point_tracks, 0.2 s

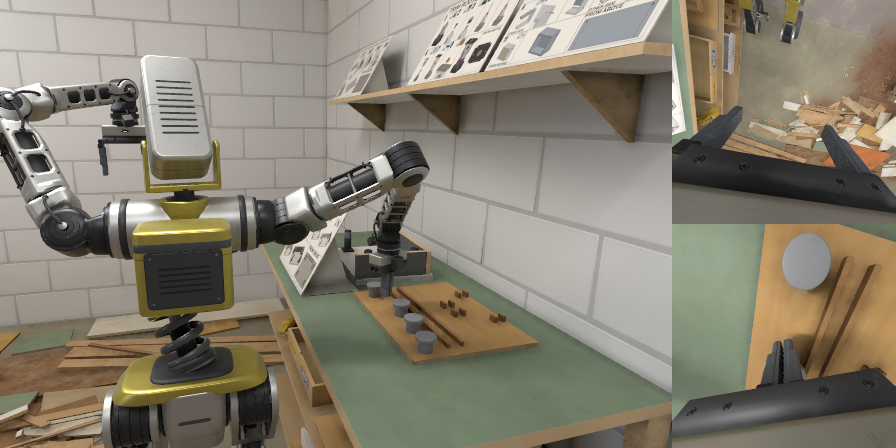R 147 196 1258, -1 98 22, 74 -14 66, 3. L -564 -146 1191, -1 98 22, -96 5 -28, 110. Base. Camera 1371, 1 -98 -22
0: (387.4, 251.0, 1.232)
1: (383.3, 291.9, 1.251)
2: (388.5, 289.9, 1.266)
10: (124.8, 124.6, 1.164)
11: (102.8, 170.0, 1.173)
12: (154.6, 169.1, 1.209)
base: (0.000, 0.000, 0.000)

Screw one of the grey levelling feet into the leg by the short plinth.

0: (391.8, 244.4, 1.214)
1: (382.8, 287.7, 1.220)
2: (397.3, 282.5, 1.261)
10: (124.5, 124.6, 1.164)
11: (102.5, 170.0, 1.172)
12: (154.4, 169.0, 1.209)
